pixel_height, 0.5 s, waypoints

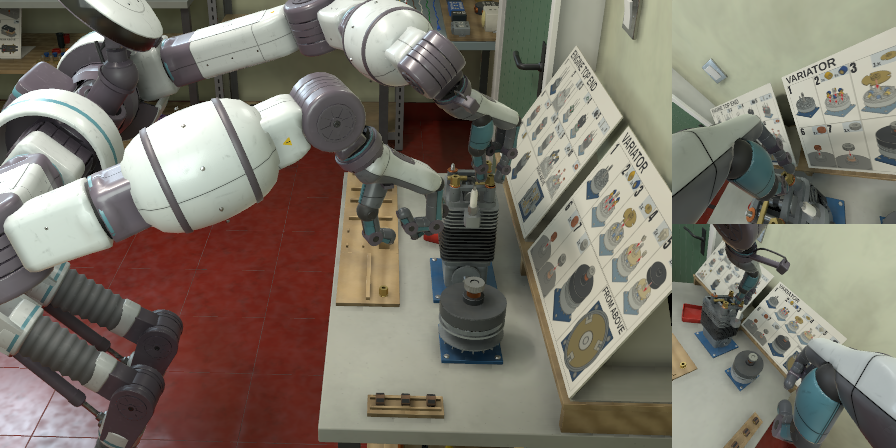R 87 609 1020, 0 100 0, 96 0 29, 9, tips 24 37 133, 26 79 135, 9 54 93. L 266 650 1326, 5 100 3, -85 5 -52, 0, tips 12 -45 154, 34 -66 155, 9 -56 86. Base. Camera 896, -1 49 87, 100 1 0

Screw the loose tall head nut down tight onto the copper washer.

R402241286500500500501t500500500i500500500m500500500 L491171246500500500505t504507499i496491500m500500500 B500500500
